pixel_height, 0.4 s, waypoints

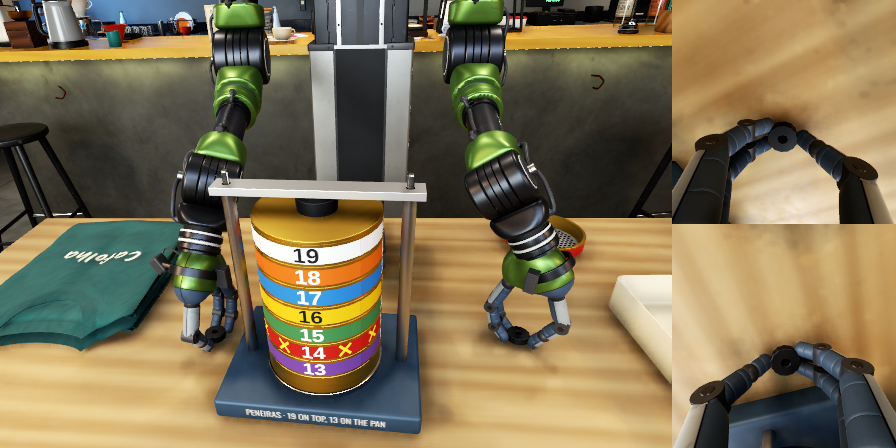R -203 468 511, 0 100 4, 30 -3 95, 24, tips 0 -21 145, 12 20 146, -12 20 147. L 262 468 494, -4 100 0, 82 3 -57, 23, tips 0 21 145, 12 -19 146, -12 -19 147. Base. Camera 485, -1 48 88, 100 3 0

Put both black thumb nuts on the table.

R214332016500500500513t500491500i500509500m500509500 L518333015500500500513t500509500i500490500m500490500 B500500500
